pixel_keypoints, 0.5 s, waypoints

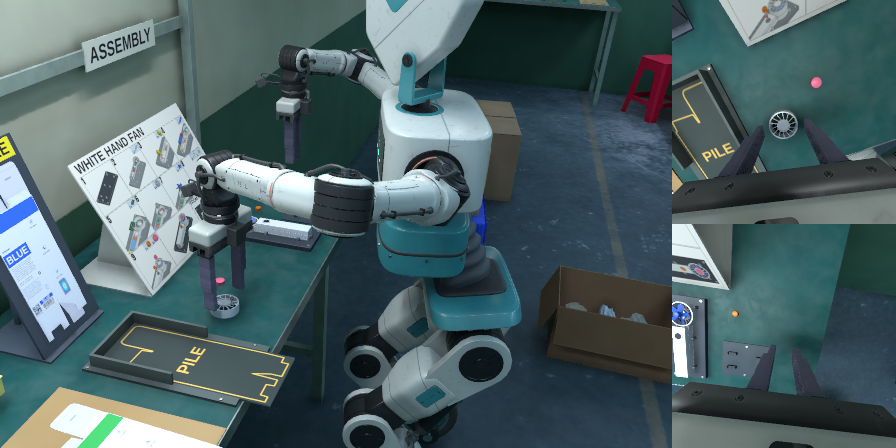R -115 -180 1710, -4 88 47, 27 -44 85, 30. L -215 133 1248, -4 88 47, 49 -39 78, 74. Base. Camera 755, 4 -88 -47

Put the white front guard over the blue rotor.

R457333500453403500459393500 L386534507403596507373631507 B500500500
